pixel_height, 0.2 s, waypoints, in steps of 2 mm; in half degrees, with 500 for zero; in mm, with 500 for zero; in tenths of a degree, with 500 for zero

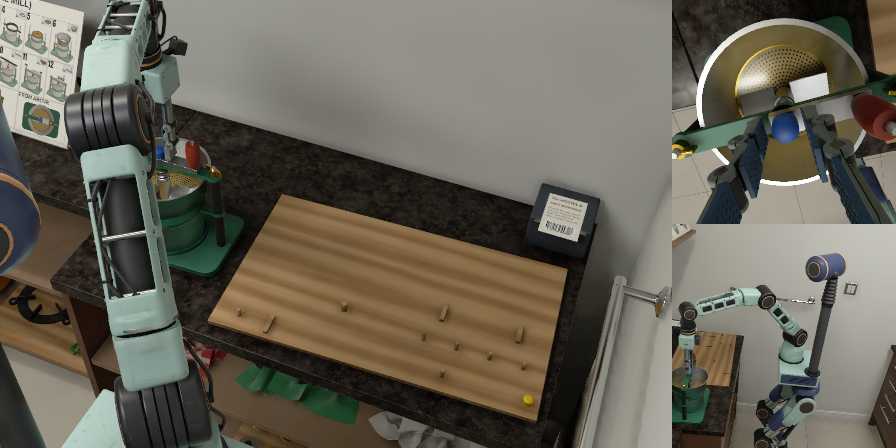R -300 961 1152, 0 100 0, 94 0 -35, 35. Base. Camera 2013, 2 71 71, 100 -2 0

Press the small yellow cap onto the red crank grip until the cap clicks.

R156127546500501500500 B500500500
